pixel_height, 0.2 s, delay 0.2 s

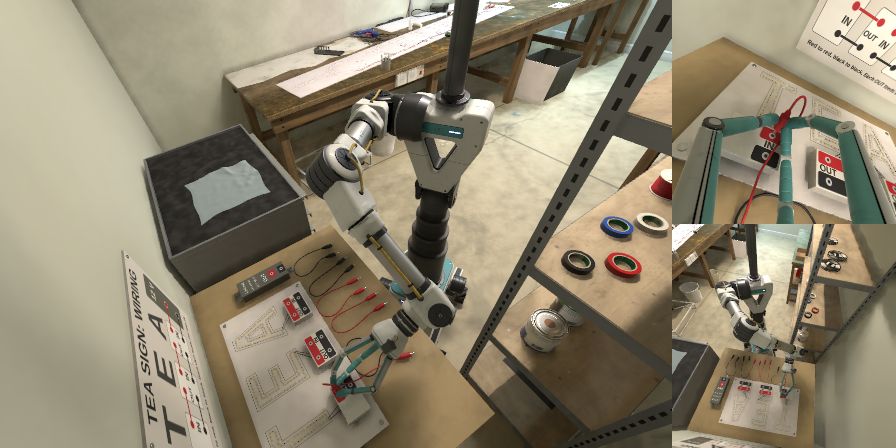R -82 771 218, -77 45 -46, -49 5 87, 7, tips 0 -14 199, 5 6 197, -4 6 197. Base. Camera 835, -8 72 69, 99 11 0

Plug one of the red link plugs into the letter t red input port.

R337387051500500500493t500516494i490488494m511489494 B500500500
